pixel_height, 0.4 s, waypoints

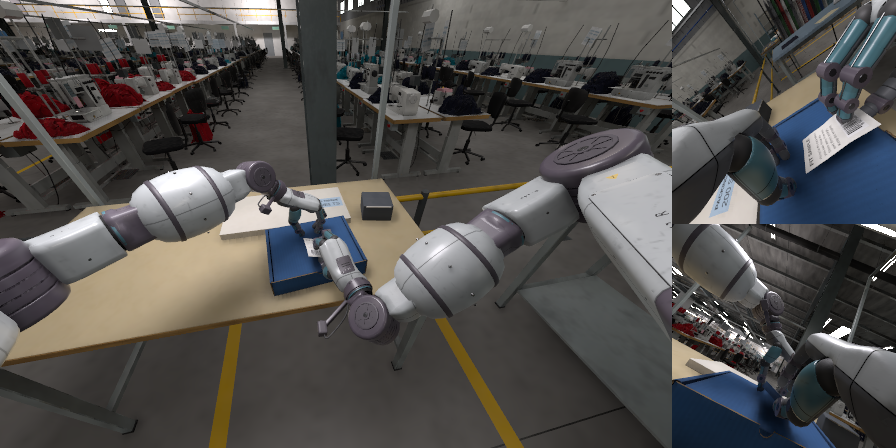R -42 466 440, -35 60 72, -18 -80 58, 20, tips 21 37 153, 29 77 155, 6 78 154. L -91 493 574, 3 100 7, -93 5 -37, 31, tips 22 -32 153, 30 -83 155, 6 -84 154. Base. Camera 580, 0 63 77, 100 0 0

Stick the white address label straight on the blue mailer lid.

R330248141t500500500i500500500m500500500 L308229083500500500501t499501500i500500500m500500500 B500500500
